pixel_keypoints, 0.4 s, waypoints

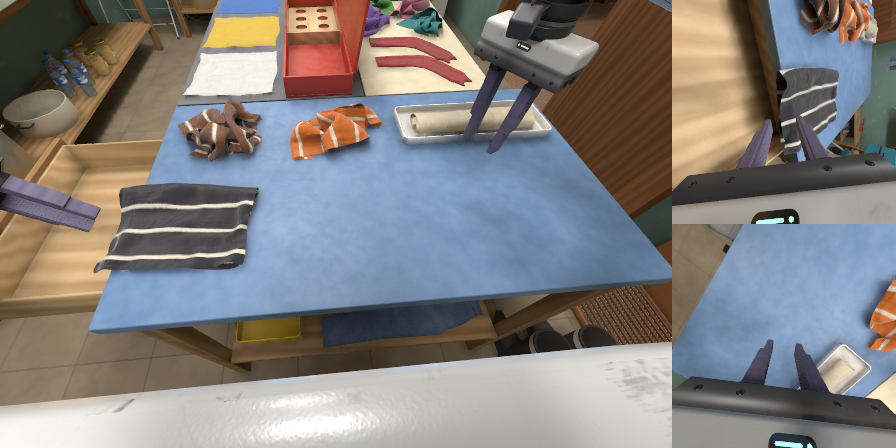R 258 -152 485, 0 56 83, -58 -68 46, 40. L -462 -11 513, 71 37 60, 70 -42 -58, 44. Base. Head -5 56. Camera 1253, 0 -56 -83

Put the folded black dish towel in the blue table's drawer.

R683264500 L178467571264486535264510543
